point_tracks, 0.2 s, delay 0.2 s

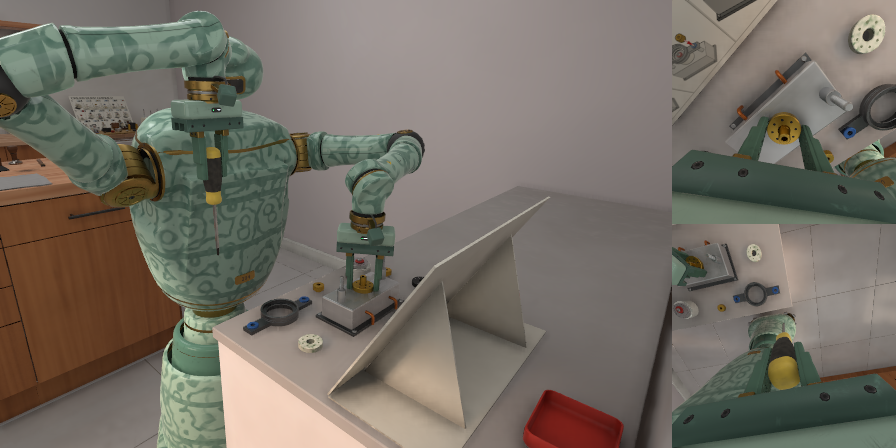R -220 -94 726, -3 94 33, -64 23 -73, 29. L 56 121 839, -3 95 32, -99 -7 10, 43. Base. Camera 447, 2 -95 -32
0: (206.4, 99.6, 0.686)
1: (222.7, 168.3, 0.743)
2: (199.0, 172.1, 0.708)
10: (365.6, 226.8, 0.801)
11: (346.8, 280.8, 0.842)
12: (377.7, 283.5, 0.835)
base: (0.000, 0.000, 0.000)

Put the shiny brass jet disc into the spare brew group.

0: (206.5, 99.6, 0.686)
1: (220.5, 168.7, 0.740)
2: (201.5, 171.7, 0.711)
10: (365.8, 227.1, 0.801)
11: (343.6, 280.8, 0.843)
12: (381.3, 284.1, 0.835)
